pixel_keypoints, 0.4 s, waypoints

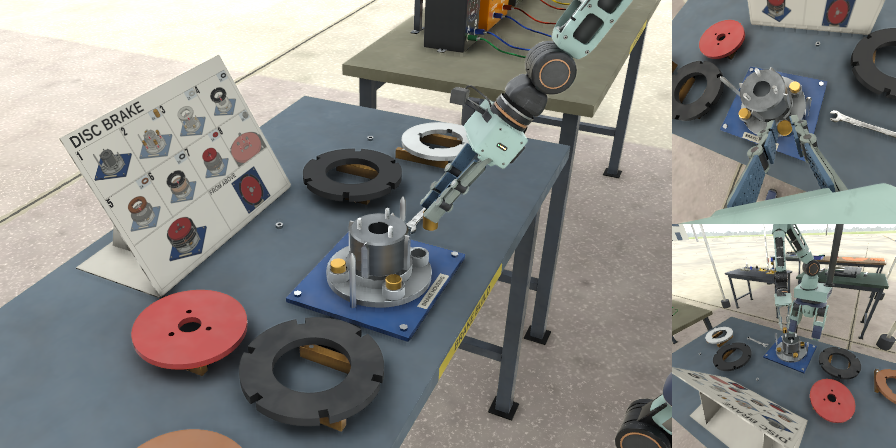R 164 -33 1221, -56 72 42, -5 -53 84, 24. Base. Camera 758, -3 -84 -53

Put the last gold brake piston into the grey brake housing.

R637411506594501507590484501 B500500500
